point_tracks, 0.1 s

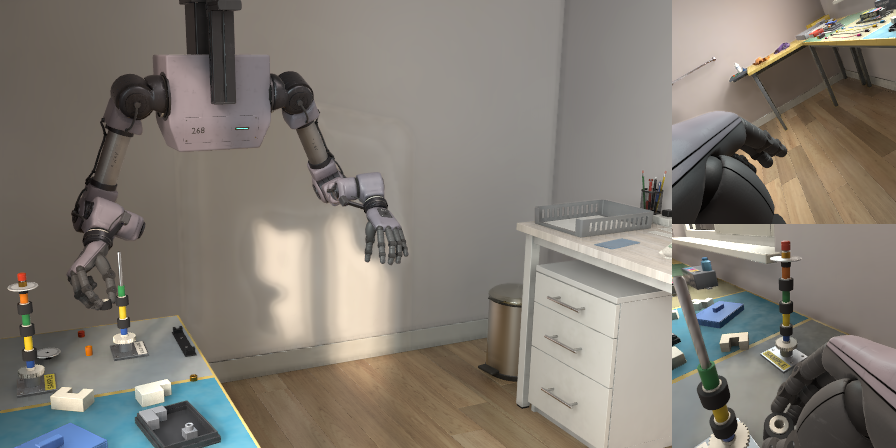R -497 163 1598, 47 87 -14, -58 18 -79, 19, tips 15 30 124, 22 65 125, 5 64 126, -12 41 57, -27 39 53. L 106 89 1923, -7 100 -4, -38 1 93, 96, tips 15 12 123, 26 -105 124, 5 -106 125, -16 -106 122, -40 -102 103. Base. Camera 1379, 0 -97 -22
0: (80.1, 249.8, 1.615)
1: (111.1, 296.4, 1.613)
2: (96.0, 301.2, 1.582)
3: (0.015, 0.030, 0.124)
4: (0.022, 0.065, 0.125)
5: (0.005, 0.064, 0.126)
6: (-0.012, 0.041, 0.057)
7: (-0.027, 0.039, 0.053)
10: (379.0, 211.3, 1.927)
11: (366.7, 256.9, 1.976)
12: (385.8, 258.3, 1.869)
13: (0.015, 0.012, 0.123)
14: (0.026, -0.105, 0.124)
15: (0.005, -0.106, 0.125)
16: (-0.016, -0.106, 0.122)
17: (-0.040, -0.102, 0.103)
base: (0.000, 0.000, 0.000)

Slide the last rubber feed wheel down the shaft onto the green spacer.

0: (78.5, 226.8, 1.599)
1: (107.1, 274.6, 1.593)
2: (97.8, 277.3, 1.574)
3: (0.016, 0.042, 0.121)
4: (0.022, 0.060, 0.124)
5: (0.005, 0.057, 0.123)
6: (-0.011, 0.041, 0.057)
7: (-0.027, 0.040, 0.051)
10: (379.0, 211.3, 1.927)
11: (366.7, 256.9, 1.976)
12: (385.8, 258.3, 1.868)
